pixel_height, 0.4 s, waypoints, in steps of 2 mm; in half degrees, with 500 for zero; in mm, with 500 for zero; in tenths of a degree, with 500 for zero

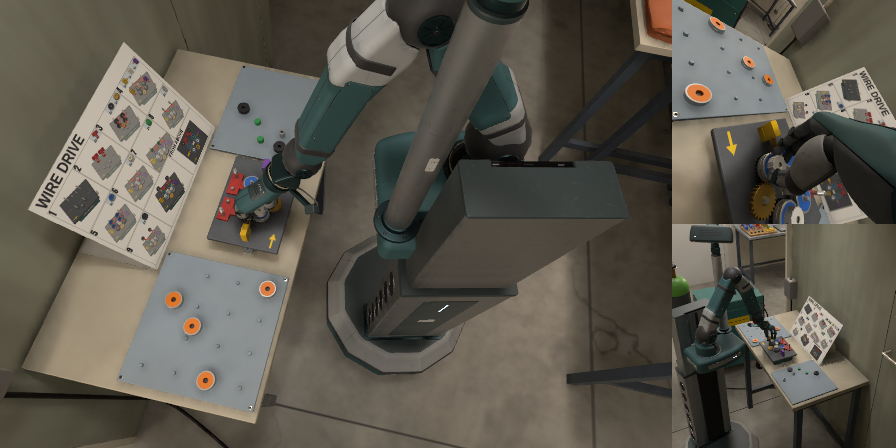R -133 871 403, -1 98 18, -95 5 -31, 18, tips 14 29 124, 24 62 126, 6 61 125. Base. Camera 1827, 4 92 39, 100 -5 0

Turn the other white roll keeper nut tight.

R258209477483529496484t505531487i497479492m499486493 B500500500
